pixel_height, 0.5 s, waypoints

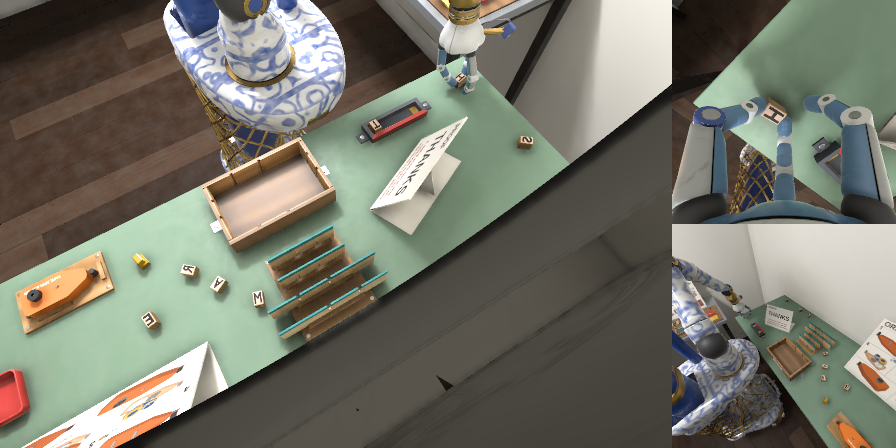R 260 708 673, 14 98 -16, -64 -3 -77, 34, tips 0 -31 146, 30 17 147, -7 5 148. Camera 736, -3 91 40, 100 3 0

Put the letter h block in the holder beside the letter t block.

R449075062497473496485t500508497i500500500m504488495
